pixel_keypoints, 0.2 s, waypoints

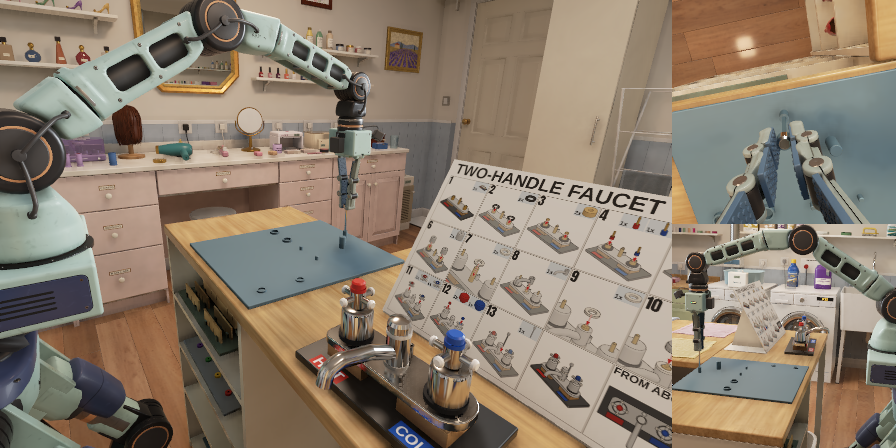R 29 -60 996, -3 95 31, 64 26 -72, 13. Base. Camera 362, 3 -95 -31

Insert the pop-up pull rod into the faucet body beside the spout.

R512377491507446488514449493 B500500500
